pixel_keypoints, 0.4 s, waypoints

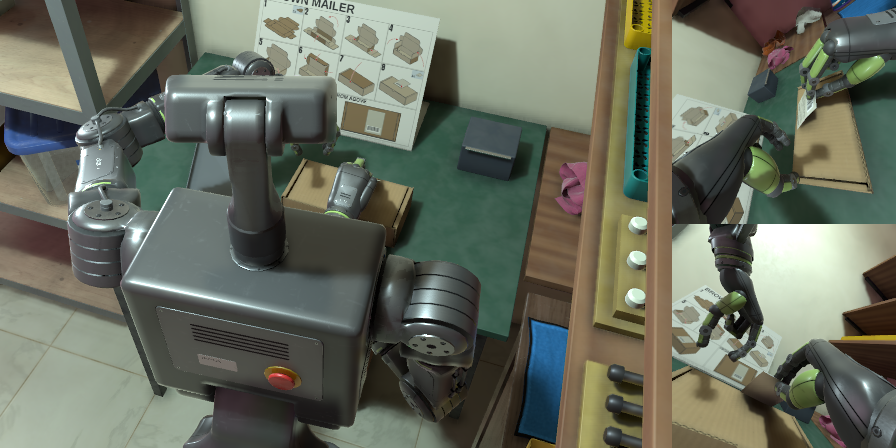R 38 -95 1326, 25 -22 94, 25 -93 -29, 0, tips 15 40 123, 23 52 125, 6 53 124, -10 43 56, -22 42 51. L -49 -158 1389, 0 65 76, -99 11 -10, 42, tips 15 -19 125, 23 -75 126, 6 -75 125, -10 -40 66, -21 -39 59. Base. Camera 1889, 2 -66 -75

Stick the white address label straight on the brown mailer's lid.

R502456503515447503517433503t499506498i499497498m500498499r500500500l500500500 L494330497477396499510397495t500500500i500500500m500500500r500500499l500500500 B500500500
